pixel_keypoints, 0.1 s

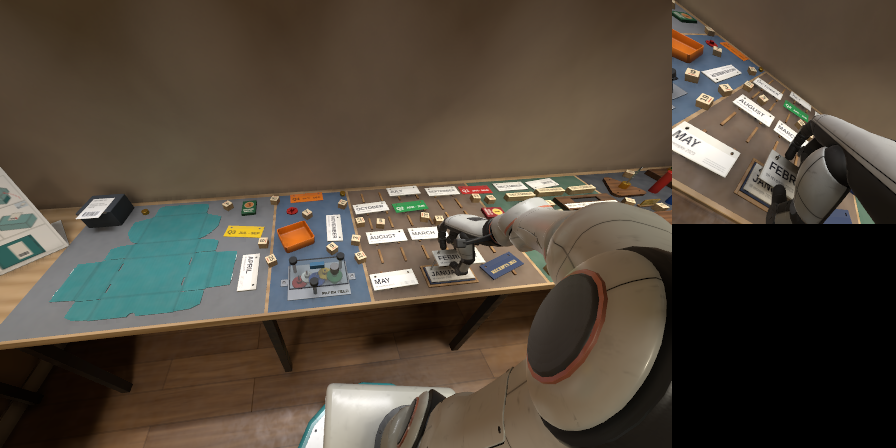R 329 100 734, 0 73 69, -10 -68 72, 30, tips 23 31 157, 23 101 158, 9 64 89, -14 61 80, -31 60 73. Base. Camera 1433, 0 -72 -69

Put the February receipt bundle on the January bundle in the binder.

R624507503612557510607543495t500508497i501493498m500500501r500499501l501500500 B500500500
